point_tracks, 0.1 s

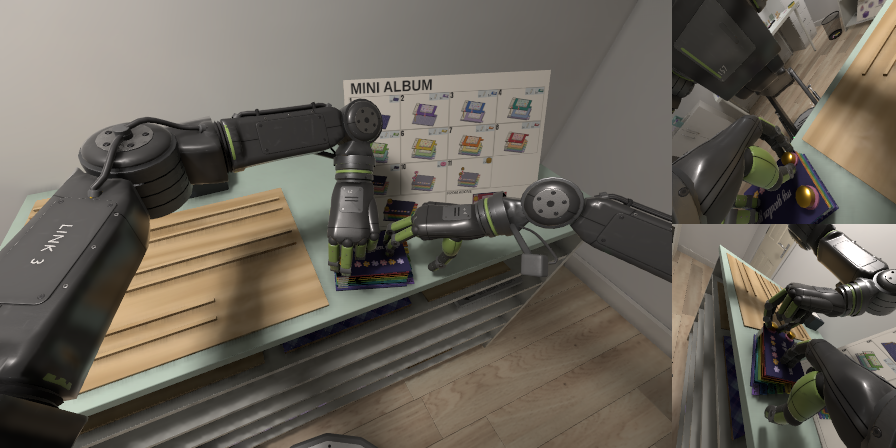R 139 59 530, -25 60 76, -92 -38 0, 67, tips 15 6 124, 23 88 125, 6 89 125, -10 40 66, -21 39 59. L 11 62 505, 2 75 66, 8 -66 74, 14, tips 15 -32 124, 24 -61 125, 6 -61 125, -10 -43 56, -22 -42 51. Base. Head 6 46. Camera 1270, 0 -70 -72
0: (447.4, 214.1, 0.439)
1: (434.0, 264.9, 0.530)
2: (389.3, 246.5, 0.530)
3: (0.015, 0.006, 0.124)
4: (0.023, 0.088, 0.125)
5: (0.006, 0.089, 0.125)
6: (-0.010, 0.040, 0.066)
7: (-0.021, 0.039, 0.059)
10: (341.2, 204.0, 0.425)
11: (342.2, 251.7, 0.518)
12: (341.0, 266.6, 0.492)
13: (0.015, -0.032, 0.124)
14: (0.024, -0.061, 0.125)
15: (0.006, -0.061, 0.125)
16: (-0.010, -0.043, 0.056)
17: (-0.022, -0.042, 0.051)
base: (0.000, 0.000, 0.000)
head: (0.100, 0.799)

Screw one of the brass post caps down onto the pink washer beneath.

0: (441.1, 221.2, 0.452)
1: (432.4, 271.1, 0.539)
2: (389.2, 255.1, 0.543)
5: (0.006, 0.082, 0.128)
10: (341.1, 203.7, 0.425)
11: (341.2, 254.5, 0.512)
12: (340.4, 263.2, 0.498)
13: (0.015, -0.048, 0.118)
14: (0.022, -0.053, 0.122)
15: (0.005, -0.055, 0.122)
17: (-0.021, -0.042, 0.051)
base: (0.000, 0.000, -0.001)
